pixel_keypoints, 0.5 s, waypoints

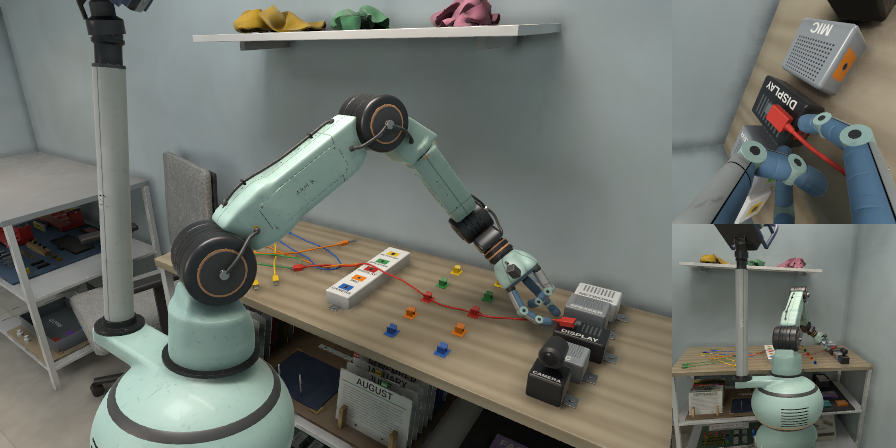R 452 181 994, 61 74 -28, -42 60 68, 36, tips 0 28 102, 21 12 147, -21 12 147. Base. Camera 622, -3 -93 -37

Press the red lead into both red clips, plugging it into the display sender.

R685566484739622481716643486t500500500i500500500m500500500 B500500500
